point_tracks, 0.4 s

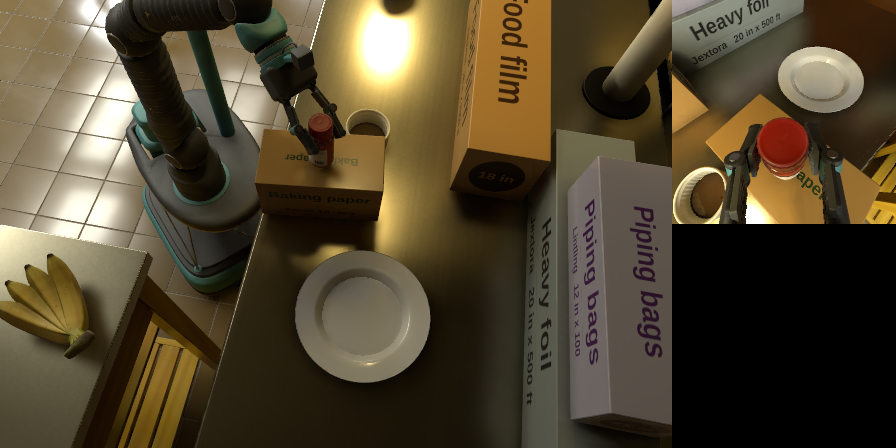R -19 -139 792, 49 82 28, -78 56 -28, 41. Camera 1760, 1 -43 -90
0: (284.0, 68.8, 0.759)
1: (337.7, 127.2, 0.800)
2: (307.8, 146.6, 0.783)

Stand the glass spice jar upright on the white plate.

0: (285.1, 65.5, 0.715)
1: (337.9, 130.5, 0.754)
2: (311.7, 146.7, 0.741)
